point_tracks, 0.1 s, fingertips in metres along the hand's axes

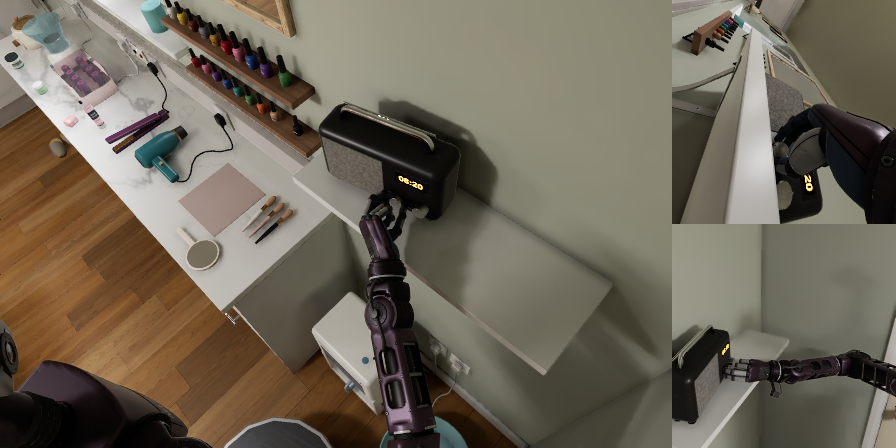R 106 -37 798, 56 -73 38, -79 -61 -2, 19, tips 12 23 104, 20 53 105, 5 55 106, -8 36 47, -18 35 43. Camera 711, -14 -54 -83
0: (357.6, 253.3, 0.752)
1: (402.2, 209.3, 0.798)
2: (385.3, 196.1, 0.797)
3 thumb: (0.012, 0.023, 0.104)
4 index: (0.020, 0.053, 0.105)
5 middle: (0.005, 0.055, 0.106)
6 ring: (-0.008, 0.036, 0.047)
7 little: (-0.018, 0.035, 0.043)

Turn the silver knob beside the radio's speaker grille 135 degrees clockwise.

0: (357.7, 253.0, 0.753)
1: (398.7, 206.8, 0.800)
2: (389.8, 198.0, 0.795)
3 thumb: (0.016, 0.047, 0.095)
4 index: (0.019, 0.043, 0.102)
5 middle: (0.005, 0.041, 0.100)
6 ring: (-0.008, 0.035, 0.047)
7 little: (-0.018, 0.034, 0.043)
